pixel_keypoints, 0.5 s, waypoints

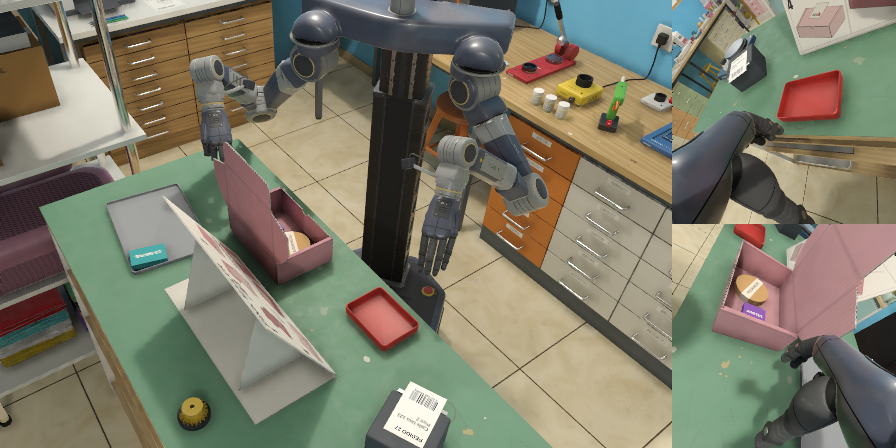R -289 -166 1598, -2 75 67, 25 65 -72, 88, tips 15 -4 125, 24 98 126, 6 99 125, -10 40 65, -21 39 59. L 212 63 1387, -3 74 67, 31 -63 71, 96, tips 15 12 123, 21 -106 124, 4 -106 125, -13 -107 122, -28 -104 102. Base. Camera 1068, 3 -74 -67

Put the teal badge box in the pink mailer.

R338380463344422463348456467t500504500i500493500m500493500r500500501l500500501 L598480500596515500585565500 B500500500
